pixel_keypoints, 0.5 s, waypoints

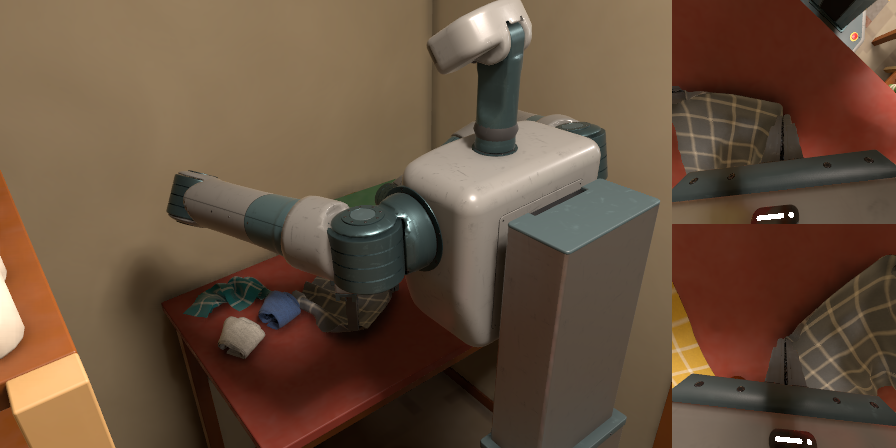R 154 164 1585, 5 87 50, -97 16 -17, 2. L 43 242 1430, 7 86 51, -19 51 -84, 2. Base. Camera 980, -7 -86 -50

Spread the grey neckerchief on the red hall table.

R558508483561566483556567485 L506569493509633495509627491 B500499500
